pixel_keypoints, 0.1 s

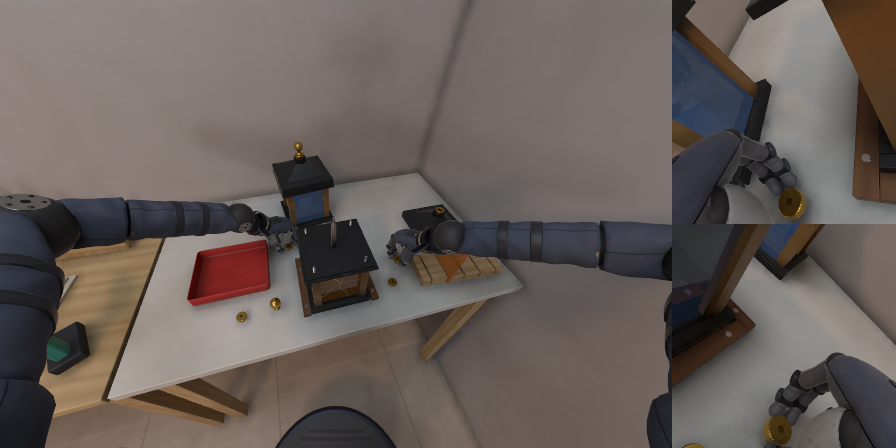R 187 105 691, -1 71 71, -46 -63 63, 19, tips 15 30 124, 24 63 125, 6 64 125, -10 43 56, -22 41 51. L -159 70 749, 1 70 71, -63 56 -54, 34, tips 15 -22 125, 24 -71 126, 6 -71 126, -10 -40 66, -21 -39 60. Base. Head 0 45. Camera 593, 0 -71 -70

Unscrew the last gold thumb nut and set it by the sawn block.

R569512505562555512557547497t501510498i499494498m500496499r500500500l500500500 L445491501444540498458522505t500501500i500500500m500500500r500500500l500500500 E500500
